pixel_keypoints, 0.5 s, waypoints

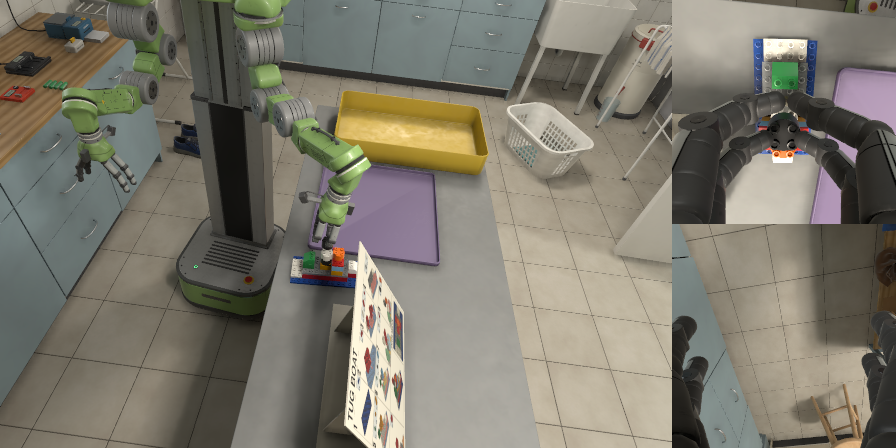R -682 -133 1364, -8 69 71, 97 23 -11, 126, tips 18 -74 147, 18 74 147, -18 74 147, -18 -74 147. L -37 33 1211, -27 67 69, 4 -71 70, 1, tips 18 10 144, 18 -7 143, -18 -16 146, -18 17 146. Base. Camera 1044, 8 -70 -71

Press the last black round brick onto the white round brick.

R260383500 L496473507486516506485524506t500500500i500501500m500511496r500489496 B500500500
